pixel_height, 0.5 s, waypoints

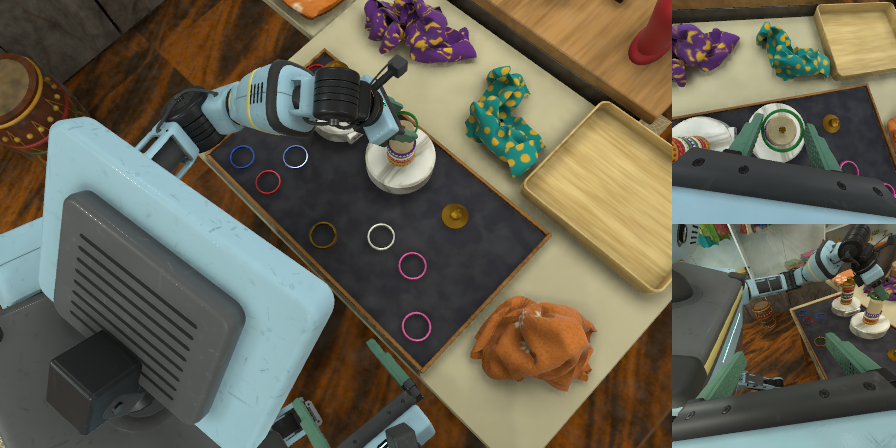R -54 648 -10, -57 40 72, 79 3 61, 110. L 53 811 444, 53 82 21, 36 1 -93, 57. Base. Camera 1004, -8 95 29, 100 9 0

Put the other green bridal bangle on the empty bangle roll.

L402126176500500500490
